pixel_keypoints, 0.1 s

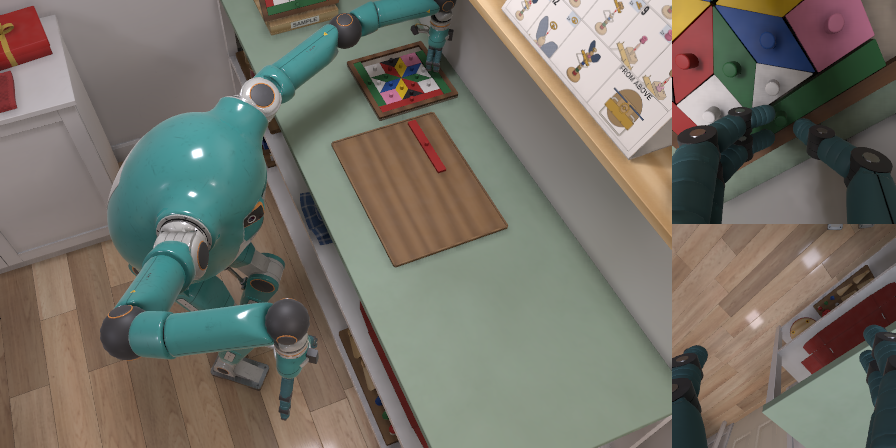R -75 290 1254, 1 57 82, 26 -80 54, 126, tips 0 -75 146, 12 74 147, -12 74 147. L 304 -496 2032, 1 57 82, 28 -79 54, 15, tips 0 17 146, 12 -16 147, -12 -15 146. Base. Camera 1443, -1 -57 -82

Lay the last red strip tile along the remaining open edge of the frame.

R456686500 L602208488598252488596260490t500499500i500501500m500500500 B500500500
